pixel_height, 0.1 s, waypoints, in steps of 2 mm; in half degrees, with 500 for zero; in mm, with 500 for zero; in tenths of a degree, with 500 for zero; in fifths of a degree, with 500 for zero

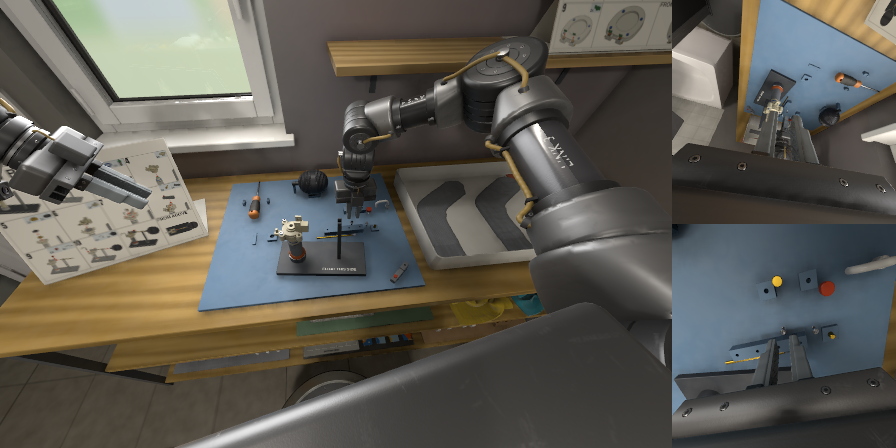R 53 509 474, 0 100 0, 99 0 12, 16. L -349 272 295, 54 83 16, -28 0 96, 18. Base. Head -16 50. Camera 1399, 0 76 65, 100 0 0

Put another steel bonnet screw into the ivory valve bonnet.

R351215437 L139196564501501500500 B500500500 E503500
